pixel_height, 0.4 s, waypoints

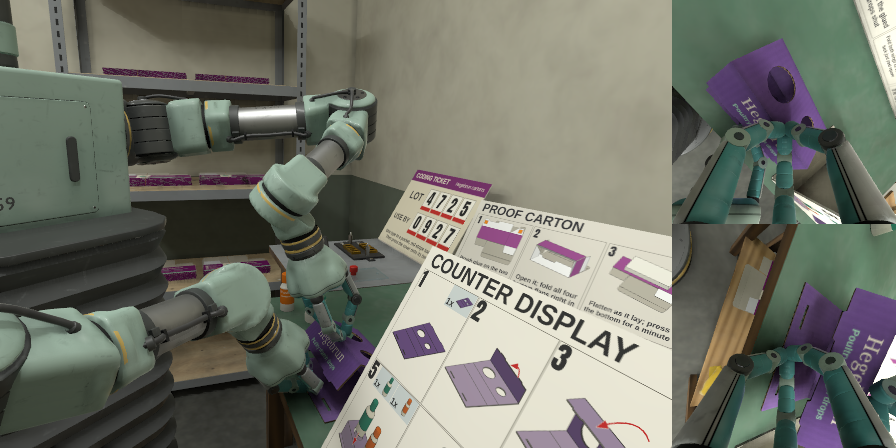R -37 399 602, 36 81 47, 86 -48 17, 0, tips 0 -3 145, 8 6 146, -5 7 145. L 16 316 624, 36 92 14, 85 -39 35, 0, tips 0 8 146, 6 -3 144, -6 -3 144. Base. Camera 413, 1 22 98, 100 -3 0

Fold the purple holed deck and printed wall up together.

R304385012500500500500t500506497i493495495m505493497 L349327100489500529500t500496499i495502497m505502497 B500500500
